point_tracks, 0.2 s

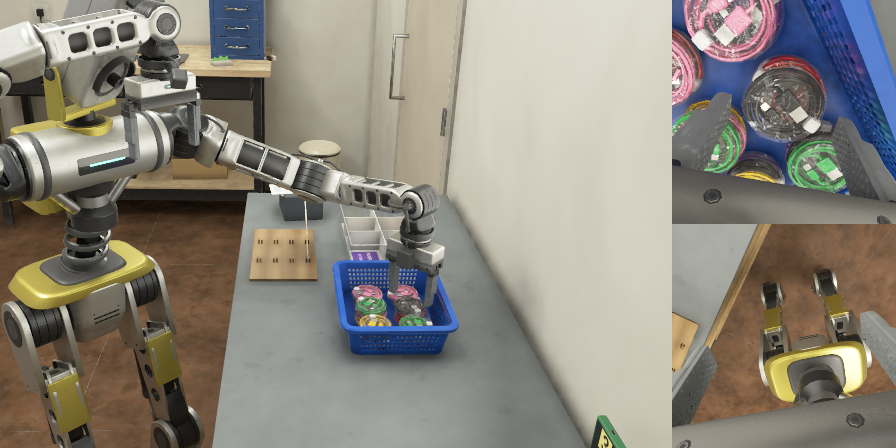R -297 -138 1219, -4 91 41, -69 27 -67, 110. L 158 145 1476, -4 91 41, 78 29 -56, 77. Base. Camera 805, 4 -91 -41
0: (159.4, 74.8, 1.170)
1: (194.9, 136.5, 1.262)
2: (131.0, 151.5, 1.175)
10: (414.9, 240.8, 1.426)
11: (429.7, 300.3, 1.448)
12: (391.0, 284.4, 1.503)
base: (0.000, 0.000, 0.000)

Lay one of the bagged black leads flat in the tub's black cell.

0: (159.3, 74.7, 1.170)
1: (194.8, 136.5, 1.262)
2: (130.9, 151.4, 1.175)
10: (414.0, 249.6, 1.434)
11: (428.8, 308.6, 1.457)
12: (390.3, 292.5, 1.511)
